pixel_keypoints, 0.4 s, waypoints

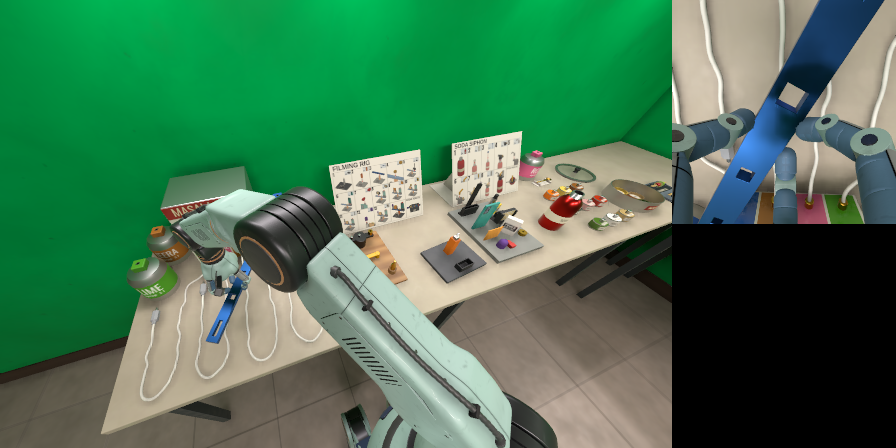R -316 187 688, 1 70 71, -99 -11 12, 30, tips 0 -34 147, 17 9 145, -13 10 145. Base. Head -19 46. Camera 1520, 0 -70 -72

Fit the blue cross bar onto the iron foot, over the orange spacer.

R423545501437585491431576508t500510497i500494499m501492498 B500500500
